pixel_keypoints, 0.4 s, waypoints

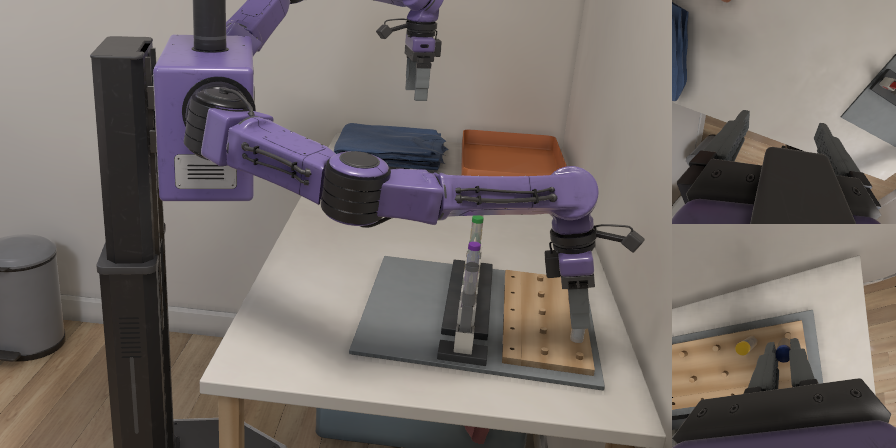R 392 149 1284, 17 93 33, -21 36 -91, 20. L 183 -305 1815, -4 92 38, 11 38 -92, 94. Base. Camera 1506, 4 -92 -38

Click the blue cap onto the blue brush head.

R675415533681514525682520540 L583219500 B500500500
